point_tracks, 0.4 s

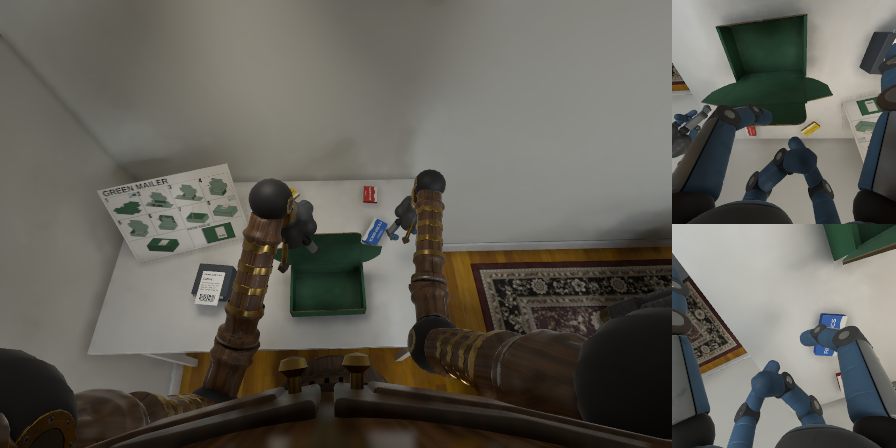R 249 29 1121, -1 48 88, -33 -83 45, 104, tips 0 -149 154, 45 0 179, 0 -25 113, -22 0 179. L -100 27 887, 8 26 96, -74 67 -12, 104, tips 0 149 155, 37 1 179, 0 25 113, -23 0 179. Base. Camera 1139, 0 -48 -88
0: (415.1, 214.0, 1.016)
1: (415.3, 247.0, 1.093)
2: (399.7, 216.7, 1.149)
3: (0.000, -0.149, 0.154)
4: (0.045, 0.000, 0.179)
5: (0.000, -0.025, 0.113)
6: (-0.022, 0.000, 0.179)
10: (288.9, 221.5, 0.771)
11: (281.2, 248.3, 0.880)
12: (315.2, 217.9, 0.894)
13: (0.000, 0.149, 0.155)
14: (0.037, 0.001, 0.179)
15: (0.000, 0.025, 0.113)
16: (-0.023, 0.000, 0.179)
base: (0.000, 0.000, 0.000)

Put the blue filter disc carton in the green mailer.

0: (401.1, 195.9, 1.074)
1: (394.5, 229.2, 1.150)
2: (395.8, 199.8, 1.209)
10: (281.0, 180.5, 0.806)
11: (273.7, 212.8, 0.910)
12: (305.7, 183.2, 0.931)
13: (0.000, 0.149, 0.154)
15: (0.000, 0.025, 0.114)
